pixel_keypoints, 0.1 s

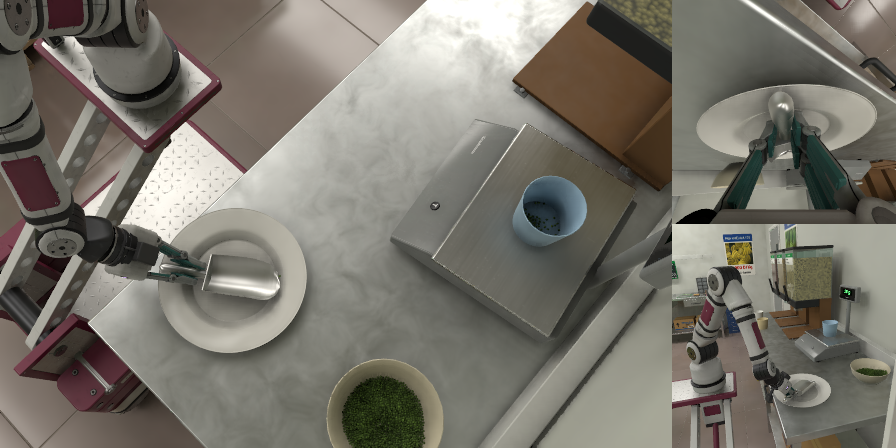R -264 85 1101, 61 32 73, 22 -95 23, 17. Camera 1115, 0 -31 -95

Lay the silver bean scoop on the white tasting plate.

R296541500349593498358545502
